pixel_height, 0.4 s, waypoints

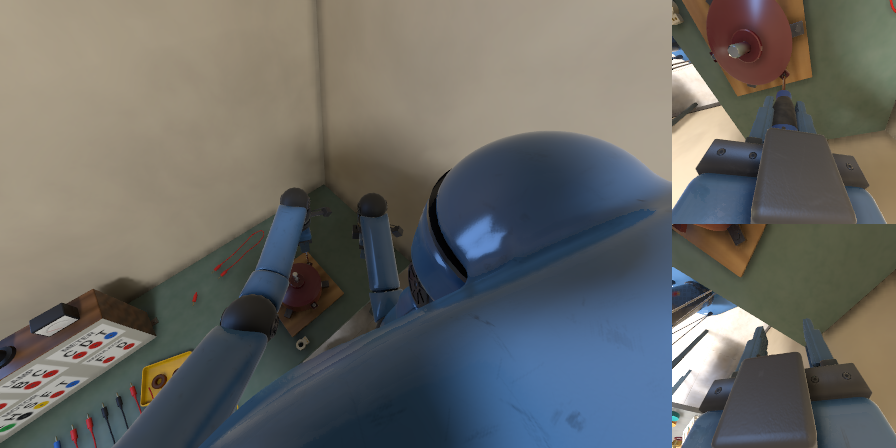R 96 751 417, 0 100 0, 4 0 100, 52. L -108 742 426, 0 100 0, -25 0 97, 30. Base. Camera 951, 0 83 56, 100 0 0

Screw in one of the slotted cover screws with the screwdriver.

R363246200 L303243208500576500490 B500500500
